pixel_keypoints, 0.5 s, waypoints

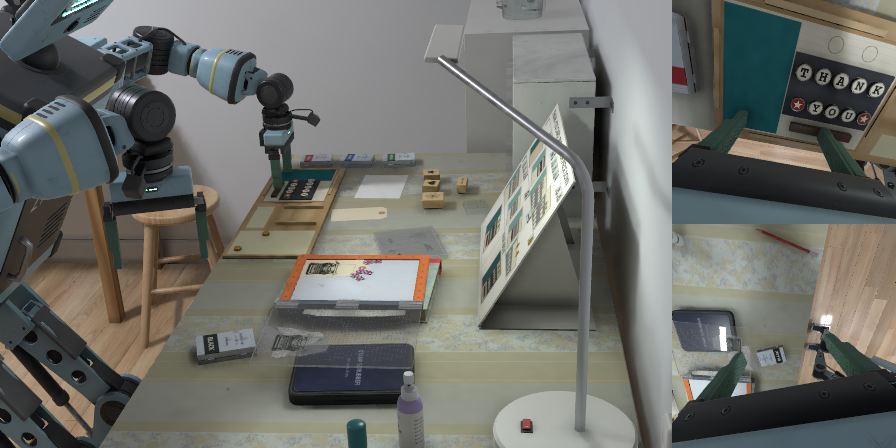R -249 43 1346, 5 92 38, -98 12 -14, 110. L -128 -117 2261, 6 91 40, -17 40 -90, 98. Base. Camera 808, -7 -92 -40

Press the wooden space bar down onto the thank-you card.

R315425500373535500278551500 L442351499440437498451409501 B500500500
